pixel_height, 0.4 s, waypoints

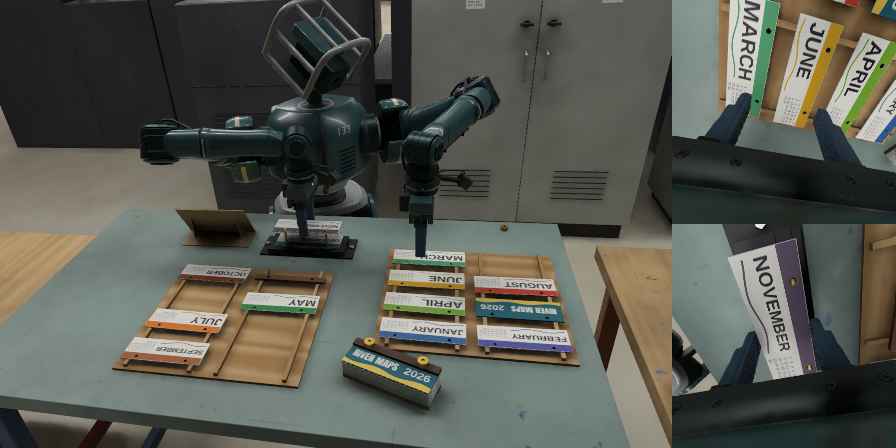R -115 626 1065, 1 100 0, -19 0 -98, 55. L 137 599 919, -1 100 -1, -18 -1 -98, 70. Base. Camera 696, -4 51 86, 100 7 0

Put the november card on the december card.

R306227059500500500494 L420240097 B500500500
